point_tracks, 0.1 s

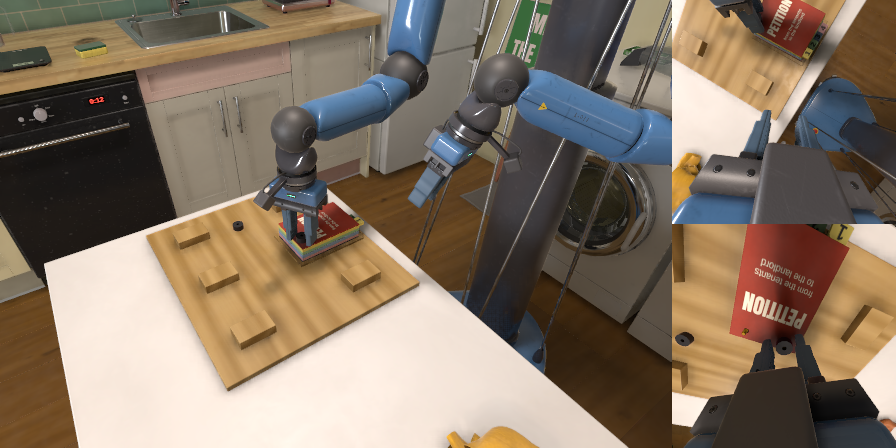R -67 21 859, 1 79 62, 91 25 -33, 32. L 155 -52 775, -38 70 60, 58 -33 75, 37. Base. Camera 612, -1 -79 -62
0: (296.8, 181.7, 0.785)
1: (288.9, 230.2, 0.868)
2: (312.5, 237.0, 0.851)
10: (460.7, 137.6, 0.702)
11: (429.4, 188.9, 0.796)
12: (415.7, 197.9, 0.753)
base: (0.000, 0.000, 0.000)

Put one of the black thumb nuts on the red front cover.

0: (296.8, 181.8, 0.785)
1: (286.4, 232.3, 0.863)
2: (315.0, 234.9, 0.855)
10: (460.6, 137.7, 0.702)
11: (429.3, 188.9, 0.796)
12: (415.6, 197.9, 0.753)
